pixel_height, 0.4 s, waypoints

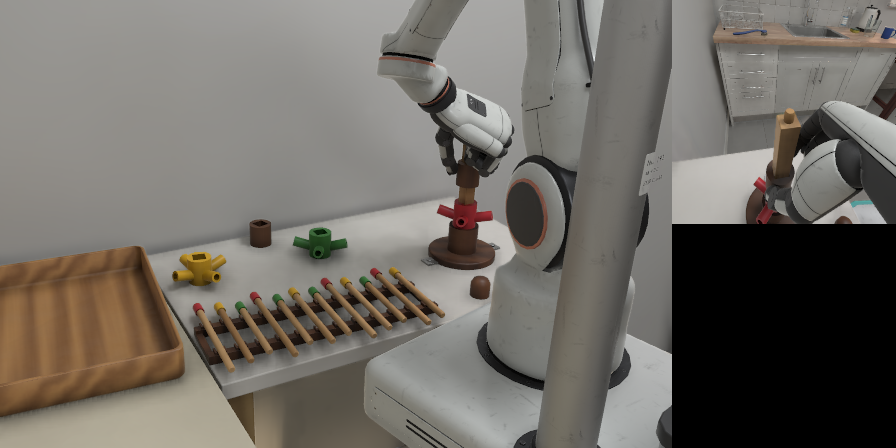R 249 437 1264, 1 88 47, 100 2 -5, 20, tips 22 37 176, 22 94 178, 9 64 89, -14 61 79, -31 59 72. Base. Camera 617, 1 40 92, 100 -2 0

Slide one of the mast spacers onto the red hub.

R467182148500500500485t502519495i503482495m500500500r500500500l501500500 B500500500
